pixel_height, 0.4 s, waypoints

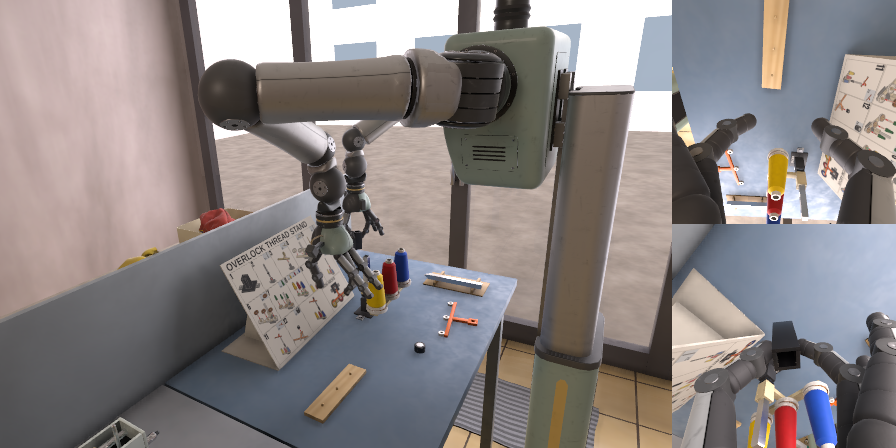R 45 514 1366, 0 100 1, 92 0 40, 17, tips 0 -17 144, 23 82 143, 0 18 146, -23 81 144. L -28 455 888, 0 100 -1, -86 0 52, 54, tips 0 37 145, 23 -102 129, 0 -35 147, -23 -103 129. Base. Camera 701, -2 33 94, 100 5 0

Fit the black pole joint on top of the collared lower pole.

R360232223500465499485t500524488i500501499m500463479r500498502 L332284247500500500501t500500500i500500500m500500500r500499500 B500500500
